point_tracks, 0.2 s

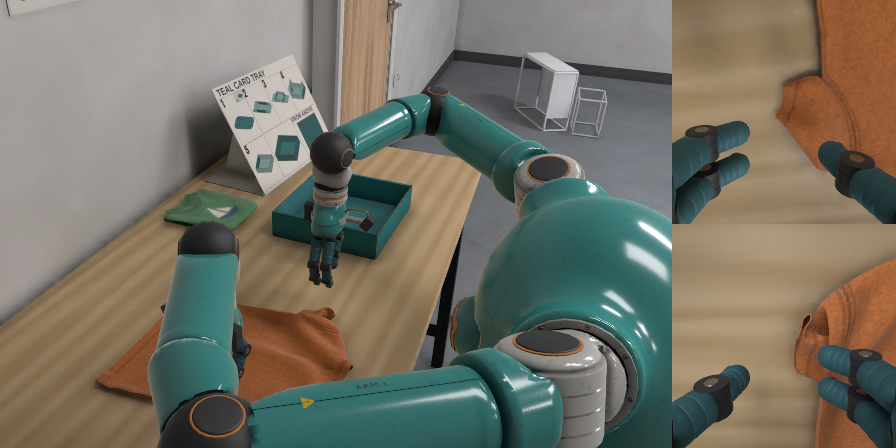R -14 85 1168, -3 87 49, -30 46 -84, 44, tips 0 -31 146, 12 30 147, -12 30 147. L -163 236 875, -4 87 49, 52 -40 76, 44, tips 0 31 146, 12 -30 147, -12 -30 147. Base. Camera 1548, 3 -87 -48
0: (328.8, 212.1, 1.109)
1: (332.5, 260.2, 1.194)
2: (321.9, 278.1, 1.141)
3: (0.000, -0.031, 0.146)
4: (0.012, 0.030, 0.147)
5: (-0.012, 0.030, 0.147)
10: (212.9, 324.3, 0.816)
11: (232.1, 379.4, 0.899)
12: (202.0, 407.0, 0.851)
13: (0.000, 0.031, 0.146)
14: (0.012, -0.030, 0.147)
15: (-0.012, -0.030, 0.147)
base: (0.000, 0.000, 0.000)

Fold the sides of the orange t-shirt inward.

0: (329.5, 216.7, 1.110)
1: (333.5, 265.9, 1.191)
2: (322.3, 280.9, 1.147)
3: (0.000, -0.026, 0.145)
4: (0.012, 0.026, 0.146)
5: (-0.012, 0.027, 0.146)
10: (220.4, 332.5, 0.826)
11: (235.7, 385.4, 0.910)
12: (211.5, 415.4, 0.858)
13: (0.000, 0.030, 0.146)
14: (0.012, -0.029, 0.147)
15: (-0.012, -0.029, 0.147)
